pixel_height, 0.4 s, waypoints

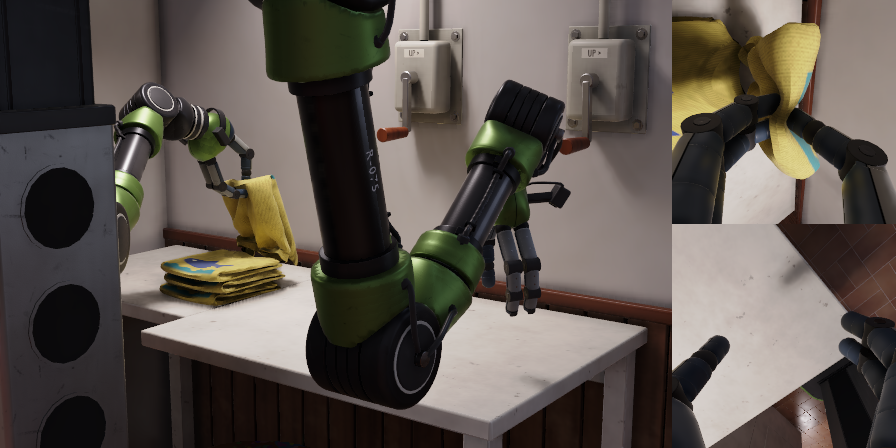R 209 308 1202, 6 100 7, 22 6 -97, 89, tips 0 -54 145, 12 53 147, -12 53 147. L -169 251 1728, 42 81 40, 59 -58 56, 2, tips 0 9 143, 12 -9 145, -12 -11 145. Base. Camera 431, 0 18 98, 100 1 0

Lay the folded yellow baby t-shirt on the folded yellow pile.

R503288122500500500501t500500500i500500500m500500500 L206218134511499488498t500492497i500506498m500507497 B500500500
